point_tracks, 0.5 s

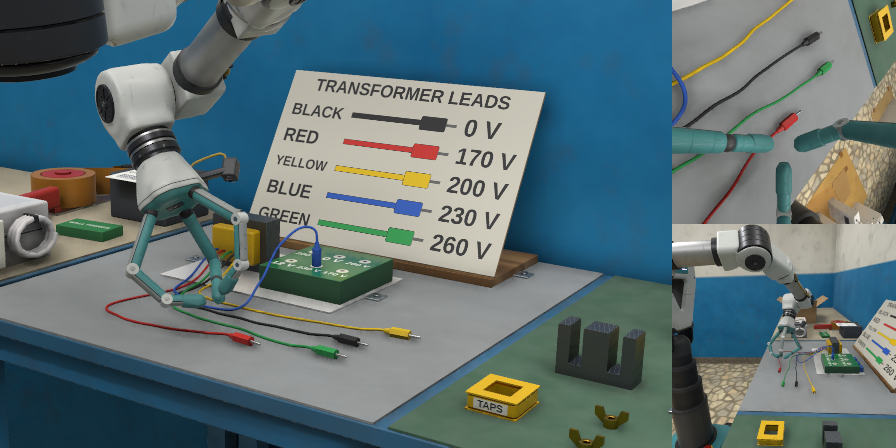R -128 105 1259, 40 88 -26, -17 -21 -96, 22, tips 0 -17 167, 15 9 167, -15 9 168. Camera 432, 2 -97 -24
0: (183.4, 222.7, 1.290)
1: (227.2, 318.0, 1.279)
2: (217.2, 313.3, 1.239)
3: (0.000, -0.017, 0.167)
4: (0.015, 0.009, 0.167)
5: (-0.015, 0.009, 0.168)

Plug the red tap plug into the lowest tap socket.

0: (191.6, 233.2, 1.286)
1: (235.3, 329.1, 1.274)
2: (225.4, 324.8, 1.234)
5: (-0.015, 0.009, 0.167)
